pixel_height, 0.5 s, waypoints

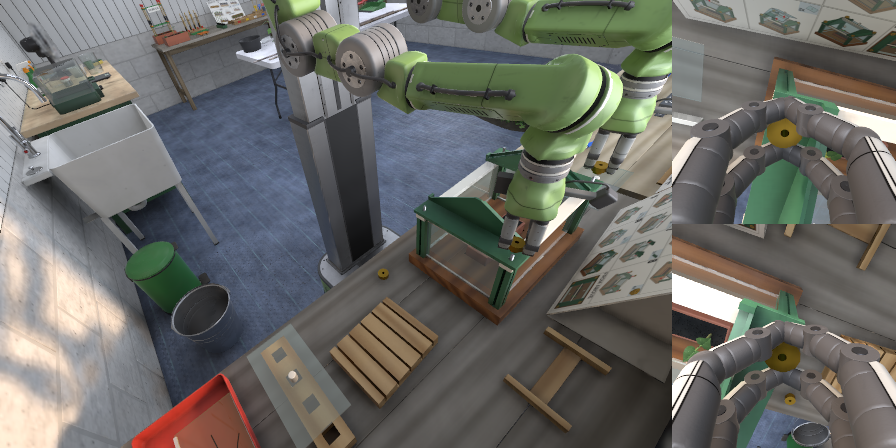R 242 436 364, 0 100 1, -49 0 -87, 0, tips 20 -3 145, 18 3 145, -18 2 145, -18 -4 145. L 480 436 547, 1 100 0, -63 1 -77, 0, tips 19 4 146, 18 -2 145, -18 -4 145, -18 3 145. Base. Camera 661, -11 68 73, 99 17 0

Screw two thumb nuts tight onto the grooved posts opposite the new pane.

R514247212499485500501t499507497i500489495m500490495r500511494 L597169212500485501500t499492496i500510495m500511494r500489494 B500500500
